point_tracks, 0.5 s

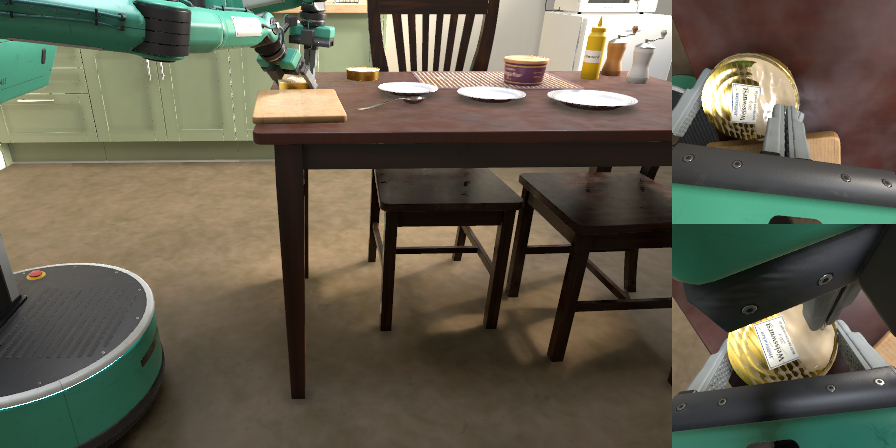R -109 -383 1397, 35 38 86, 86 22 -45, 100. L -71 -407 1379, -8 89 44, 96 18 -20, 2. Camera 1021, 0 -90 -43
0: (275.2, 53.5, 1.294)
1: (277.3, 80.4, 1.424)
2: (313.7, 84.7, 1.369)
10: (311.4, 24.5, 1.325)
11: (312.6, 72.4, 1.377)
12: (305.0, 71.4, 1.381)

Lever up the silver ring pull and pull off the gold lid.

0: (274.9, 53.9, 1.295)
1: (278.2, 80.9, 1.423)
2: (311.6, 85.0, 1.373)
10: (311.5, 24.6, 1.326)
11: (312.4, 72.4, 1.377)
12: (305.3, 71.5, 1.381)
